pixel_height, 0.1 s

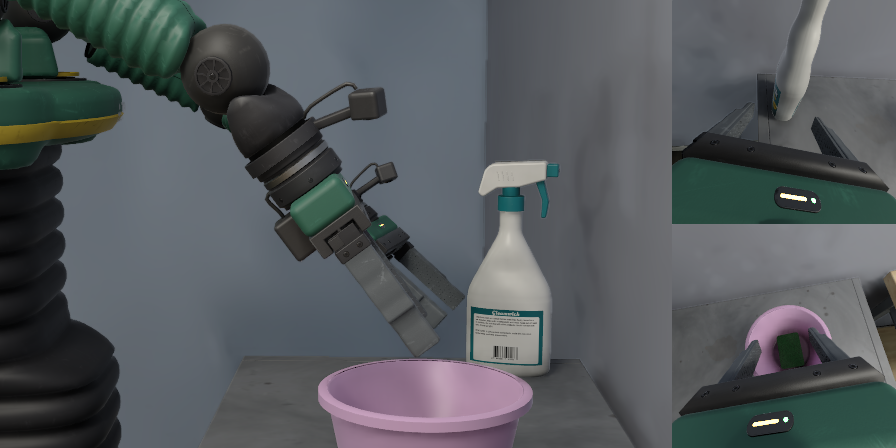R 64 218 901, 59 81 1, 3 -1 -100, 82. L 138 314 1394, 73 64 -24, -32 0 -95, 99. Camera 394, 0 15 99, 100 0 0

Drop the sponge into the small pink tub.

R409297198500500500499
